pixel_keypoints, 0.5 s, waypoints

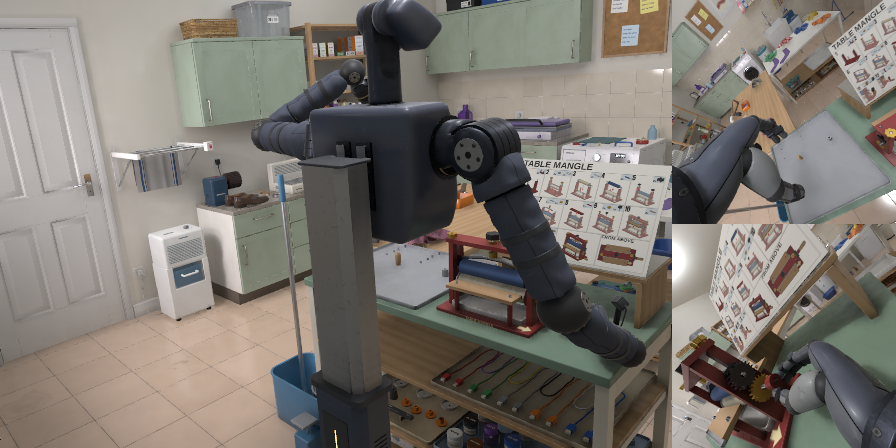R 587 216 1404, -67 -12 73, 73 -23 64, 9, tips 15 33 124, 23 57 125, 7 57 125, -10 43 56, -22 42 51. L 150 -268 1660, 8 96 27, -74 24 -63, 75, tips 15 -2 125, 24 -92 125, 6 -92 126, -10 -40 66, -21 -40 59. Base. Camera 701, -8 -96 -26

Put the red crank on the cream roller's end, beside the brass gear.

R771642503721626505724621500t504527489i499486494m498487493r500500500l501500500 L546308500536371498559365502t500500500i500500500m500500500r500500500l500500499 B500500500
